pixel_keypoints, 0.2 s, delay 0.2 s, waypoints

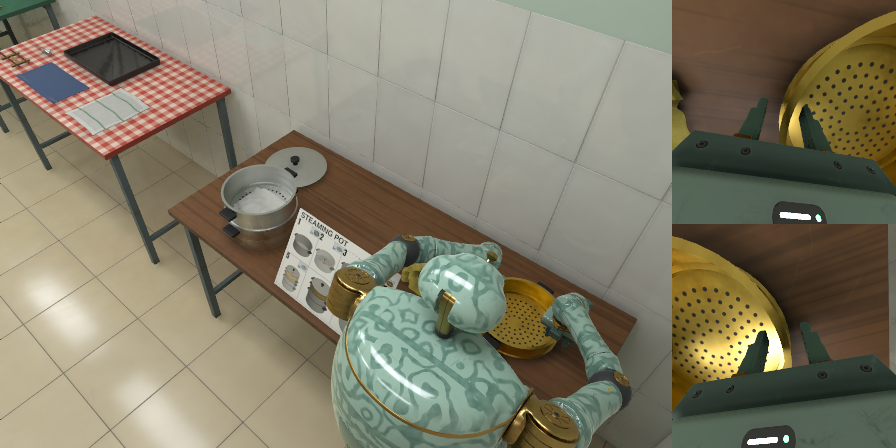R 680 352 1604, 16 57 80, 70 51 -50, 45. L 493 221 1739, 16 58 80, 70 50 -51, 45. Base. Camera 1462, -1 -69 -72

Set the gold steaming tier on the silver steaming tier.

R724646503707661503726680503 L647572503654607503637591503 B500500500
